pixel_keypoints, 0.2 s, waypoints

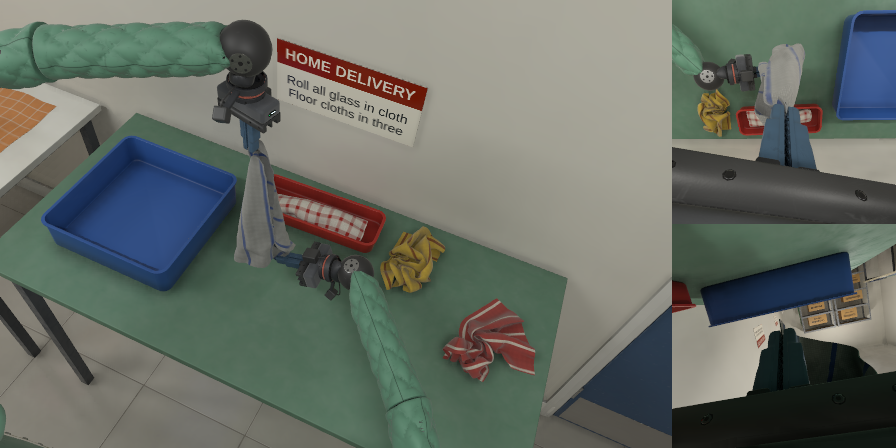R -139 88 1415, -90 -15 41, -39 69 -60, 2. L -163 -154 1054, -7 63 78, -79 -51 34, 2. Camera 2140, 8 -62 -78

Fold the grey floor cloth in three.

R493566482454550489450563485 L409313508407382508416393505
